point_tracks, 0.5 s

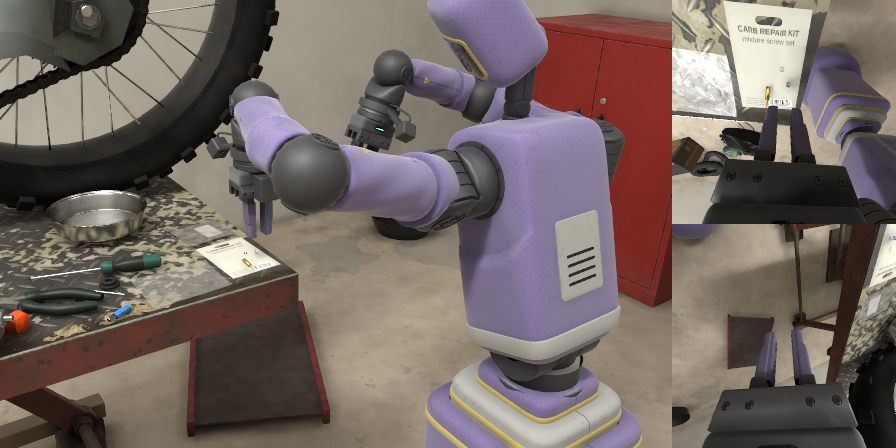R 32 -84 1138, -34 92 19, -77 -15 -62, 16. L -111 4 982, -2 92 40, 83 -21 52, 13. Camera 447, 2 -92 -39
0: (379.5, 103.2, 1.114)
1: (362.2, 174.3, 1.149)
2: (345.9, 170.0, 1.127)
10: (254.9, 145.5, 0.934)
11: (267.5, 223.6, 0.991)
12: (247.0, 228.6, 0.973)

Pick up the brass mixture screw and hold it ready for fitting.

0: (369.9, 124.1, 1.122)
1: (334.0, 188.8, 1.134)
2: (320.1, 178.2, 1.112)
10: (247.2, 161.7, 0.925)
11: (259.8, 239.6, 0.982)
12: (238.9, 244.8, 0.964)
